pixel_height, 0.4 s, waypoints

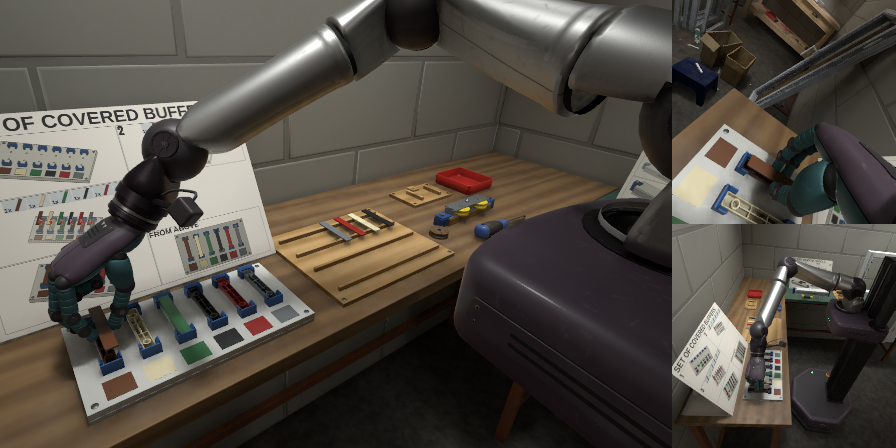R -273 356 398, -3 100 -3, -78 -4 -63, 10, tips 15 34 124, 24 59 125, 6 59 125, -10 43 56, -22 41 51. Base. Camera 398, 3 45 89, 100 -6 0

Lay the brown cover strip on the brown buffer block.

R099326039500500501490t502515495i499493498m500494497r500500500l501499501 B500500500
